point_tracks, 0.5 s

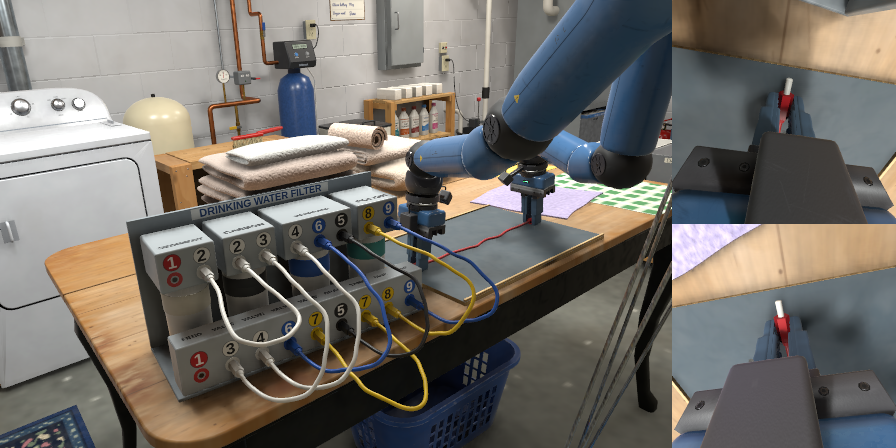R 501 -14 1353, 14 91 39, 60 23 -76, 14. L 174 83 1129, -2 96 28, -58 -24 78, 14. Base. Camera 485, -5 -94 -33
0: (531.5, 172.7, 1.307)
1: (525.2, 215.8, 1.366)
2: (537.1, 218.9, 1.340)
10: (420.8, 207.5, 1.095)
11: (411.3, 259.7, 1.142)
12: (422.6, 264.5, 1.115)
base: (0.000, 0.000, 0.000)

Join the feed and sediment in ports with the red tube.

0: (527.7, 162.5, 1.266)
1: (523.5, 207.5, 1.322)
2: (531.1, 209.1, 1.308)
10: (428.7, 186.0, 1.035)
11: (417.1, 241.6, 1.081)
12: (423.2, 245.1, 1.064)
